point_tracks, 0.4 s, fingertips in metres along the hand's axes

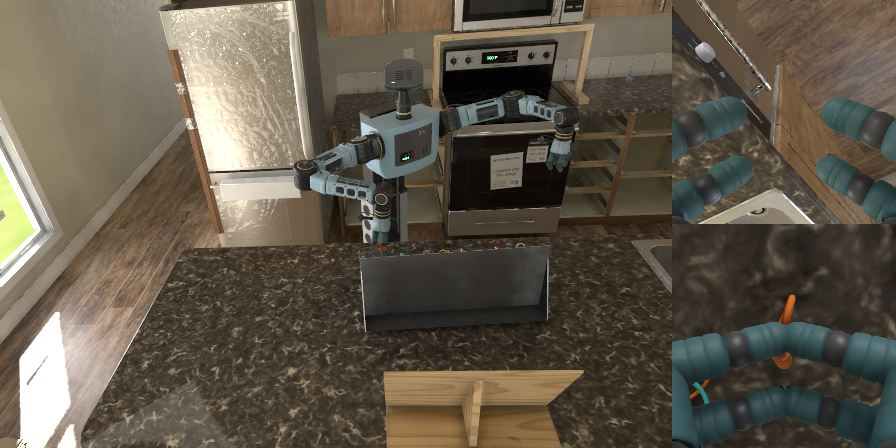R 167 76 1824, 0 82 58, 20 -56 80, 0, tips 19 -4 109, 19 6 109, -19 5 104, -19 -4 104. L 878 -215 1913, 8 84 54, 62 -46 63, 35, tips 19 26 110, 19 -26 110, -19 -25 110, -19 26 111. Base. Camera 1146, -8 -84 -54
0: (380.9, 216.9, 1.755)
1: (378.8, 244.6, 1.816)
2: (379.4, 241.5, 1.832)
3 thumb: (0.019, -0.004, 0.109)
4 index: (0.019, 0.006, 0.109)
5 middle: (-0.019, 0.005, 0.104)
6 ring: (-0.019, -0.004, 0.104)
10: (561.4, 140.8, 1.848)
11: (558.4, 166.1, 1.930)
12: (553.7, 171.6, 1.895)
13 thumb: (0.019, 0.026, 0.110)
14 index: (0.019, -0.026, 0.110)
15 middle: (-0.019, -0.025, 0.110)
16 ring: (-0.019, 0.026, 0.111)
base: (0.000, 0.000, 0.000)

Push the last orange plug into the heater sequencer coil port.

0: (383.7, 231.2, 1.781)
1: (384.2, 258.8, 1.837)
2: (382.9, 255.8, 1.854)
3 thumb: (0.019, 0.010, 0.096)
4 index: (0.019, -0.014, 0.089)
5 middle: (-0.019, -0.007, 0.094)
6 ring: (-0.019, 0.007, 0.094)
10: (561.3, 140.7, 1.848)
11: (558.3, 166.1, 1.930)
12: (553.7, 171.6, 1.895)
13 thumb: (0.019, 0.026, 0.111)
14 index: (0.019, -0.025, 0.110)
15 middle: (-0.019, -0.026, 0.109)
16 ring: (-0.019, 0.027, 0.111)
